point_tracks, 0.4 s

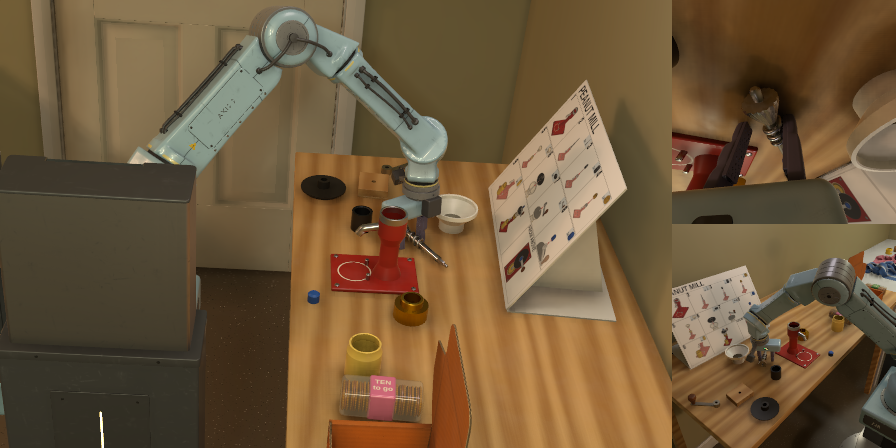R 155 23 1953, -2 89 46, 81 -26 53, 38. Camera 1064, 7 -84 -53
0: (420.6, 177.4, 1.898)
1: (405.3, 239.2, 1.938)
2: (428.8, 231.2, 1.968)

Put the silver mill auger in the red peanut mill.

0: (422.9, 167.5, 1.894)
1: (409.0, 230.4, 1.931)
2: (431.0, 221.7, 1.965)
